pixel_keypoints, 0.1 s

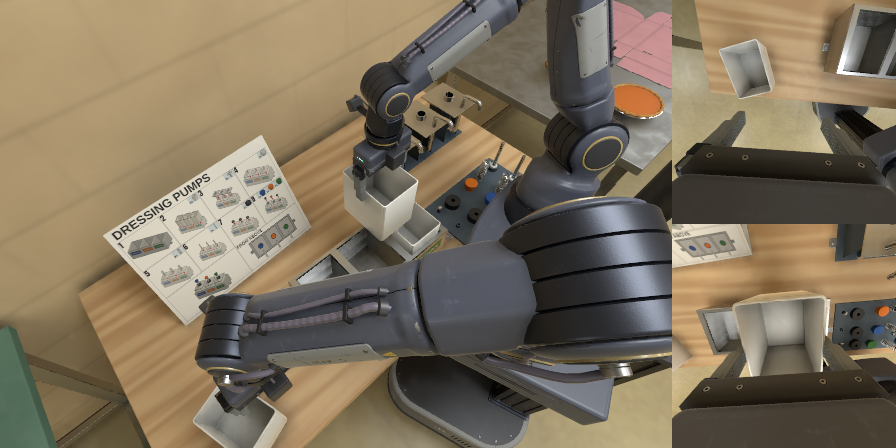R 93 -92 788, 5 55 84, 76 -57 32, 100. L -93 237 572, 5 55 83, 76 -56 33, 110. Base. Camera 906, -5 -55 -83

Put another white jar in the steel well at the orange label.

R541412482519494486556450483
